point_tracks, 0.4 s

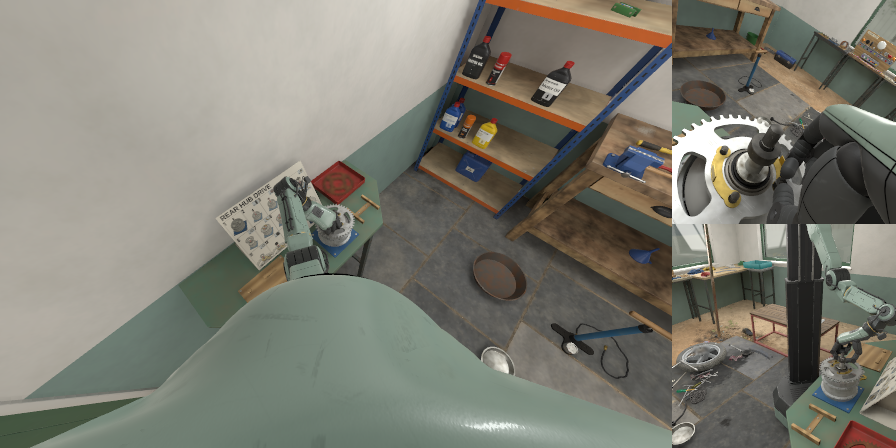R -28 11 998, 14 45 88, 87 37 -33, 0, tips 22 43 129, 25 70 131, 8 52 81, -13 49 72. Base. Head -3 58. Camera 992, 0 -53 -85
0: (323.2, 211.6, 0.893)
1: (326.3, 224.8, 1.002)
2: (330.4, 226.5, 0.995)
3: (0.022, 0.043, 0.129)
4: (0.025, 0.070, 0.131)
5: (0.008, 0.052, 0.081)
6: (-0.013, 0.049, 0.072)
base: (0.000, 0.000, 0.000)
head: (-0.055, 1.013)

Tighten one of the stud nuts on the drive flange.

0: (322.8, 210.9, 0.896)
1: (326.5, 224.3, 1.004)
2: (330.2, 226.7, 0.996)
3: (0.025, 0.063, 0.117)
4: (0.028, 0.050, 0.119)
5: (0.008, 0.053, 0.077)
6: (-0.013, 0.050, 0.068)
